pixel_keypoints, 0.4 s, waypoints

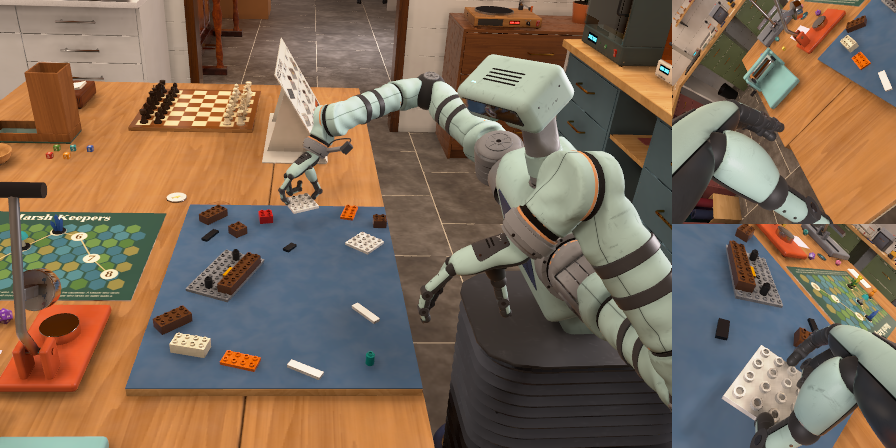R -82 -53 1487, 6 94 33, -90 20 -39, 35, tips 13 7 94, 13 73 96, 5 37 57. L 159 105 777, -3 87 50, 100 1 5, 81, tips 13 10 103, 18 -89 104, 3 -90 105. Base. Camera 775, 3 -87 -50

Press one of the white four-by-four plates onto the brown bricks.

R445394456455472451438473460t500511498i502489498m500501497 L641501500667628500586627500 B500500500
